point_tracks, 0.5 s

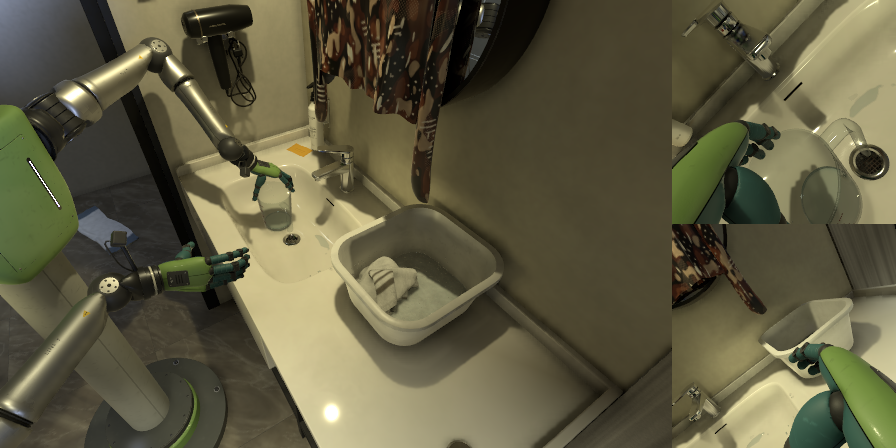R -262 55 851, 30 -36 88, 95 11 -28, 96, tips 15 -23 118, 21 116 118, 4 117 120, -13 116 116, -28 114 95. L -216 -104 1316, 1 73 68, -93 26 -26, 96, tips 16 18 121, 22 -115 120, 5 -110 124, -12 -104 123, -28 -99 105. Camera 1653, -2 -74 -67
0: (181.8, 273.3, 0.745)
1: (195.0, 244.6, 0.867)
2: (240.2, 251.1, 0.835)
3: (0.015, -0.023, 0.118)
4: (0.021, 0.116, 0.118)
5: (0.004, 0.117, 0.120)
6: (-0.013, 0.116, 0.116)
7: (-0.028, 0.114, 0.095)
10: (267.7, 163.6, 1.234)
11: (255.7, 196.8, 1.301)
12: (288.5, 188.9, 1.331)
13: (0.016, 0.018, 0.121)
14: (0.022, -0.115, 0.120)
15: (0.005, -0.110, 0.124)
16: (-0.012, -0.104, 0.123)
17: (-0.028, -0.099, 0.105)

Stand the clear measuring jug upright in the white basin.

0: (181.7, 273.4, 0.745)
1: (194.9, 244.6, 0.867)
2: (240.1, 251.2, 0.835)
3: (0.014, -0.022, 0.117)
10: (267.7, 163.8, 1.234)
11: (255.8, 197.1, 1.301)
12: (288.6, 189.1, 1.331)
13: (0.012, -0.006, 0.124)
14: (0.019, -0.076, 0.129)
15: (0.005, -0.093, 0.126)
16: (-0.010, -0.097, 0.124)
17: (-0.028, -0.100, 0.104)
